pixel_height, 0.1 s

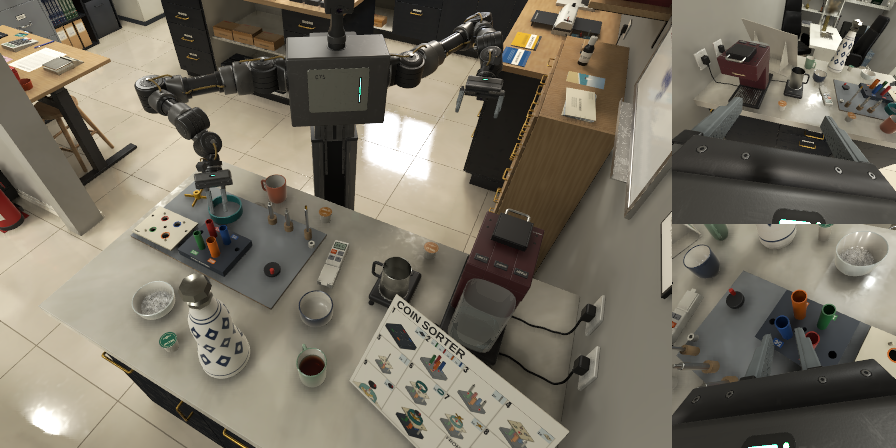R -377 938 912, 16 70 -69, -97 0 -22, 31. L 455 728 1152, -34 36 -87, -92 8 40, 110. Base. Camera 1090, 0 74 67, 100 0 0

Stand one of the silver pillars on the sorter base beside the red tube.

R235201161500467500500 L476110361 B500500500
